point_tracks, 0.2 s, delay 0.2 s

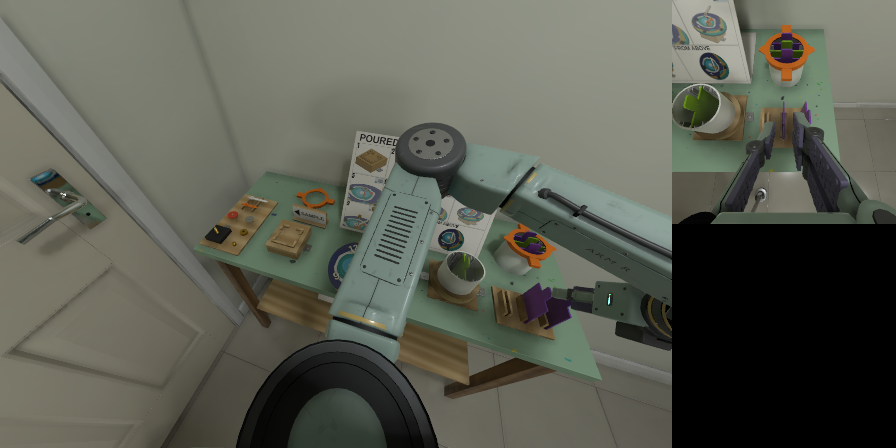R 448 137 424, 18 18 97, 95 24 -22, 22. Base. Camera 560, 0 -68 -74
0: (645.6, 307.8, 0.308)
1: (558.8, 292.3, 0.429)
2: (584.9, 299.1, 0.419)
base: (0.000, 0.000, 0.000)

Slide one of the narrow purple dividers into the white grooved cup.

0: (634.8, 305.8, 0.321)
1: (553.4, 291.5, 0.441)
2: (578.6, 298.0, 0.432)
